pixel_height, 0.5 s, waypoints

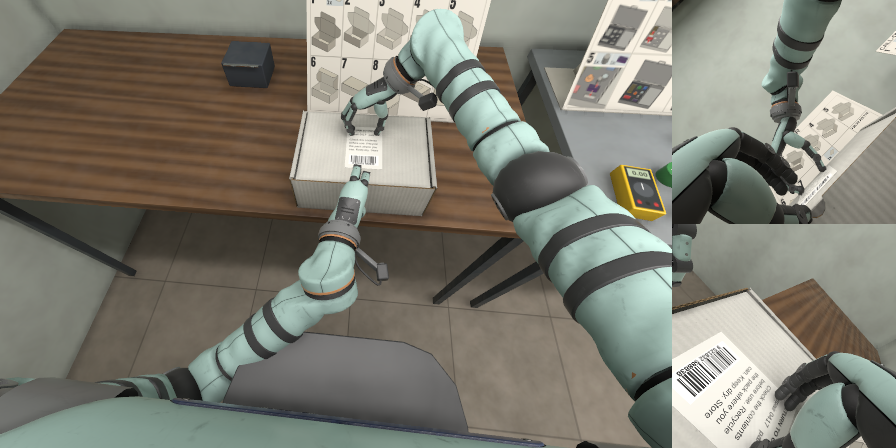R 55 446 468, -1 100 -2, -100 -1 8, 40, tips 13 13 105, 18 66 105, 3 66 105. L 40 438 313, 17 63 75, -14 77 -62, 20, tips 12 -23 105, 18 -56 105, 4 -56 105. Base. Head 6 54. Camera 568, -1 88 47, 100 1 0

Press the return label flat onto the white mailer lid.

R364130121499500500501t500499499i500500501m499500500 L363200095489507503499t501500500i500500500m500500500 B500500500 E503499
